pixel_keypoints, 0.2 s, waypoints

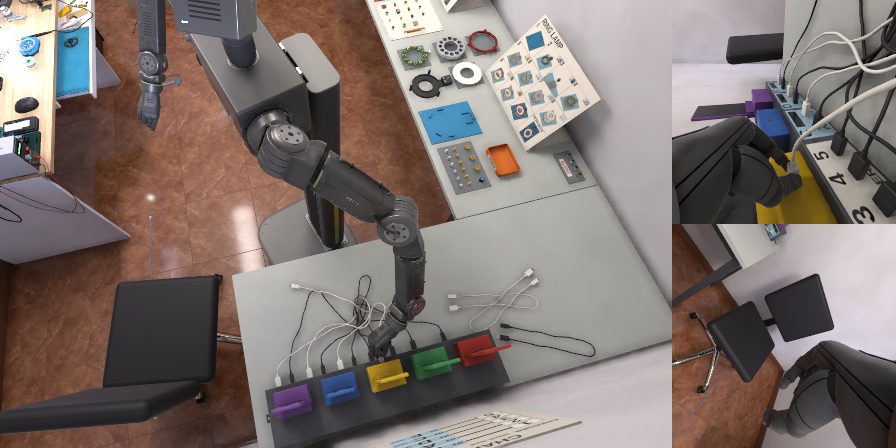R -617 -339 1295, -42 39 82, 9 92 -39, 15, tips 13 20 105, 13 59 105, 6 37 62, -8 34 55, -18 33 50. L 133 392 1146, 13 92 37, 98 -19 11, 0, tips 16 -30 103, 14 -49 105, 5 -38 52, -9 -36 47, -18 -35 43. Base. Camera 2103, -1 -38 -93

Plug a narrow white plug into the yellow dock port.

R319316499318343499317356499t500500500i500500500m500500499r500500500l500500499 L542649497547699497543700498t499472485i506532481m500500500r500500500l500500500 B500500500
